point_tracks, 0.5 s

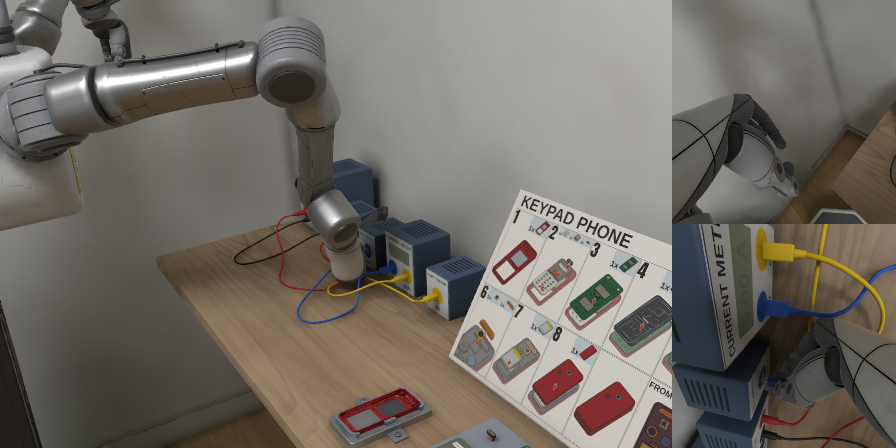R 43 61 1491, 9 -17 98, 11 98 16, 0, tips 17 41 134, 18 58 136, 7 48 68, -11 46 60. L -435 -310 1473, 16 93 34, 12 33 -94, 10, tips 17 -32 122, 18 -69 123, 7 -47 80, -11 -43 71. Base. Camera 670, -8 -92 -38
0: (352.0, 264.9, 1.373)
1: (355.1, 247.4, 1.490)
2: (356.1, 256.7, 1.493)
3: (0.017, 0.041, 0.134)
4: (0.018, 0.058, 0.136)
5: (0.007, 0.048, 0.068)
6: (-0.011, 0.046, 0.060)
10: (110.5, 14.9, 1.432)
11: (124.7, 75.1, 1.459)
12: (127.0, 73.2, 1.488)
13: (0.017, -0.032, 0.122)
14: (0.018, -0.069, 0.123)
15: (0.007, -0.047, 0.080)
16: (-0.011, -0.043, 0.071)
base: (0.000, 0.000, 0.000)

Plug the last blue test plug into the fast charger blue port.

0: (352.4, 269.6, 1.377)
1: (355.3, 248.1, 1.491)
2: (355.9, 257.2, 1.496)
3: (0.024, 0.087, 0.106)
4: (0.029, 0.012, 0.104)
5: (0.007, 0.047, 0.068)
10: (110.7, 14.9, 1.433)
11: (124.8, 75.1, 1.460)
12: (127.1, 73.2, 1.488)
13: (0.017, -0.032, 0.123)
